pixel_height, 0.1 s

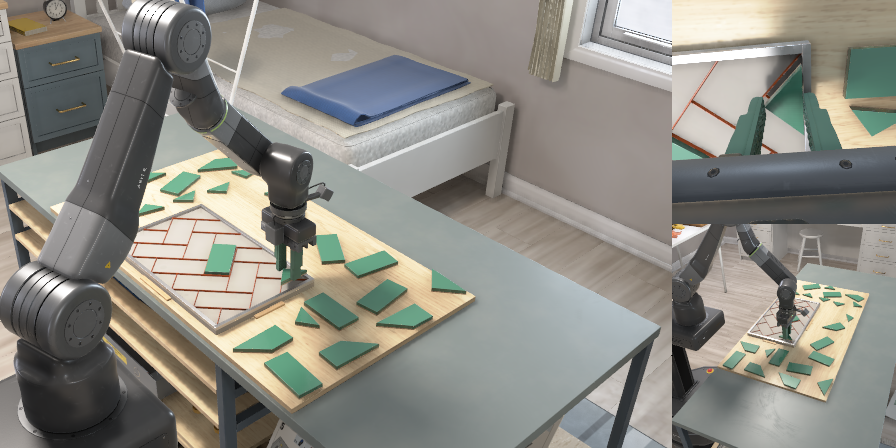R -65 909 1318, 0 100 -1, 68 0 -73, 33. Base. Camera 970, 2 52 85, 100 -3 0

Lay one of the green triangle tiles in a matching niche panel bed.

R287270054500500500497 B500500500
